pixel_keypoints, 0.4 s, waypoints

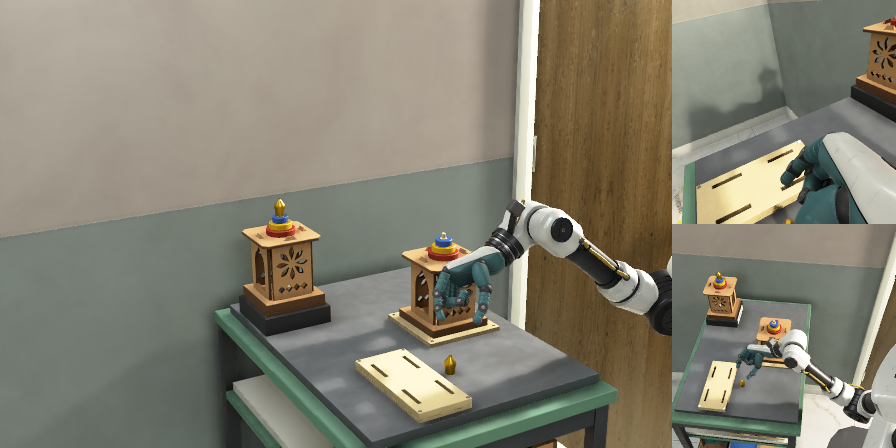R 211 156 1523, -16 88 -44, -97 -5 25, 30, tips 15 16 125, 15 78 125, 7 44 74, -10 41 66, -21 39 60. Base. Camera 748, -2 -95 -31

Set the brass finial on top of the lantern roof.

R623579510628674510599670511t500500500i500501500m500500500l500500500 B500500500
